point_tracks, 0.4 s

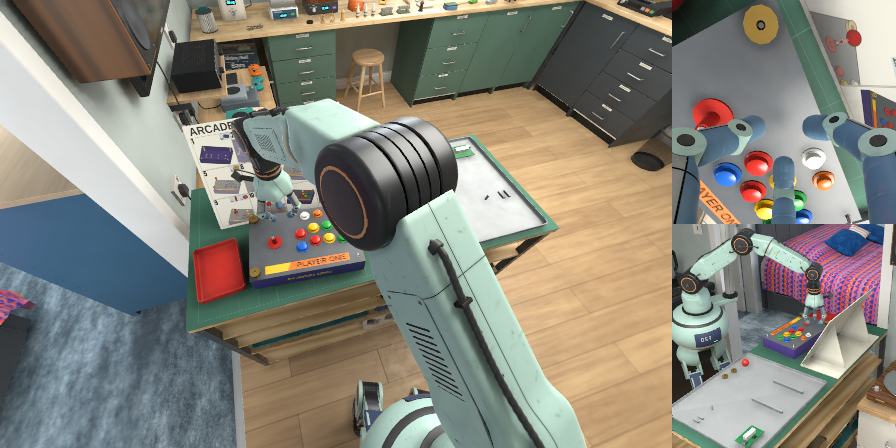R -151 -33 706, 0 56 83, 68 -61 41, 34, tips 0 -25 147, 22 12 146, -21 12 147. Base. Camera 673, 0 -56 -83
0: (270.4, 180.0, 0.607)
1: (272.0, 216.7, 0.695)
2: (287.1, 205.1, 0.717)
3: (0.000, -0.025, 0.147)
4: (0.022, 0.012, 0.146)
5: (-0.021, 0.012, 0.147)
base: (0.000, 0.000, 0.000)

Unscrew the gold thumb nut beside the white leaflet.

0: (238.4, 179.2, 0.606)
1: (243.5, 215.6, 0.695)
2: (260.4, 204.8, 0.716)
4: (0.021, 0.012, 0.147)
5: (-0.022, 0.012, 0.147)
